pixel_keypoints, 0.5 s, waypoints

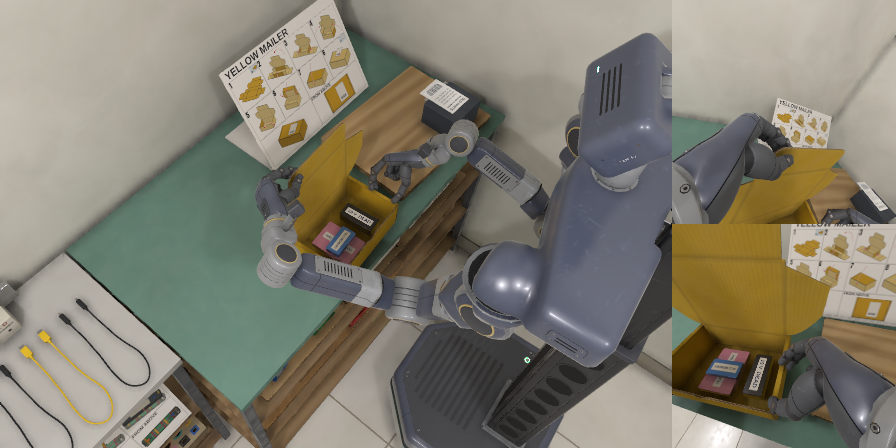R 121 -81 1426, -35 83 44, -74 -53 41, 50, tips 15 14 124, 24 79 126, 7 79 125, -10 40 66, -22 39 59. L -85 -100 1213, 50 -47 73, 79 60 -16, 0, tips 16 -42 124, 23 -54 125, 6 -52 124, -10 -43 55, -22 -42 51. Base. Camera 2039, 0 -53 -85

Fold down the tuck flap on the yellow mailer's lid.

R565390504557463506538444504t488504499i500500499m500500500r500500500l500500500 L443486496471442499465432492t503462476i496522488m499517489r500499500l500500500 B500500500
